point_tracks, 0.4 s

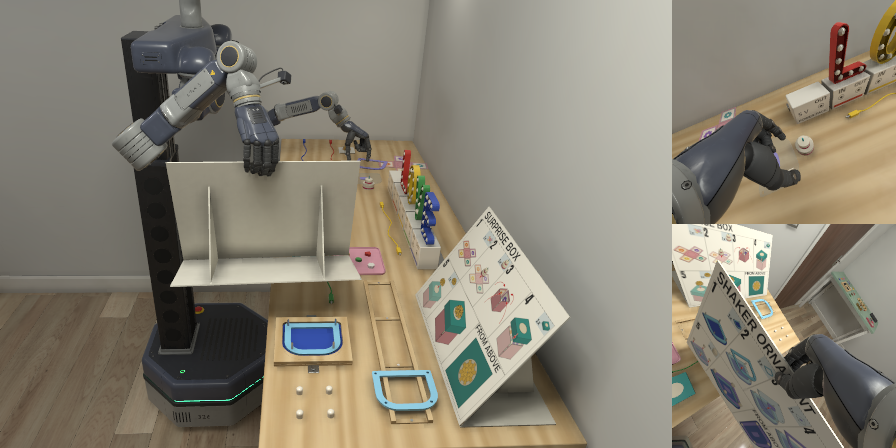R -159 -123 1152, -10 83 55, 52 51 -68, 0, tips 19 47 122, 20 59 126, 4 53 125, -11 48 119, -28 54 110. L 83 -248 1944, -2 99 15, -100 0 -8, 34, tips 15 -13 126, 15 -82 127, 6 -44 74, -10 -40 66, -21 -39 60. Base. Camera 1667, 4 -88 -47
0: (264.4, 116.2, 1.087)
1: (261.2, 165.3, 1.159)
2: (265.0, 169.3, 1.146)
3: (0.019, 0.047, 0.122)
4: (0.020, 0.059, 0.126)
5: (0.004, 0.053, 0.125)
6: (-0.011, 0.048, 0.119)
7: (-0.028, 0.054, 0.110)
10: (358.0, 123.9, 1.927)
11: (350.0, 156.5, 1.942)
12: (364.4, 156.7, 1.947)
13: (0.015, -0.013, 0.126)
14: (0.015, -0.082, 0.127)
15: (0.006, -0.044, 0.074)
16: (-0.010, -0.040, 0.066)
17: (-0.021, -0.039, 0.060)
base: (0.000, 0.000, 0.000)

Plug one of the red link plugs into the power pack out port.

0: (264.5, 115.8, 1.086)
1: (261.3, 165.0, 1.159)
2: (265.1, 169.0, 1.145)
3: (0.011, 0.076, 0.104)
4: (0.019, 0.032, 0.113)
5: (0.005, 0.045, 0.121)
6: (-0.011, 0.045, 0.117)
7: (-0.027, 0.053, 0.110)
10: (358.0, 123.9, 1.927)
11: (345.2, 156.4, 1.941)
12: (369.3, 156.8, 1.948)
13: (0.015, 0.012, 0.124)
14: (0.015, -0.105, 0.124)
16: (-0.010, -0.040, 0.065)
